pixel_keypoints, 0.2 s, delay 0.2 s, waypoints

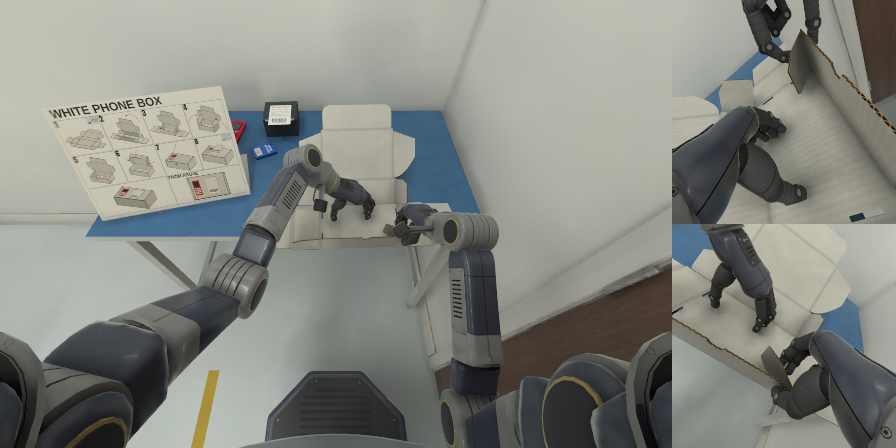R 169 29 691, -15 53 83, -8 -84 53, 24, tips 15 30 122, 23 71 124, 6 68 123, -10 41 60, -22 40 55. L 42 -22 783, 0 56 83, -99 10 -6, 79, tips 15 0 124, 21 -94 126, 4 -94 125, -13 -95 121, -28 -96 107. Base. Head 0 55. Camera 1445, 0 -57 -82

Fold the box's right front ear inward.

R596477494578536489571497508t500483502i501513501m500513502r500500504l500499504 L515449508495494505530487507t500500500i500500500m500499500r500500500 B500500500 E497499
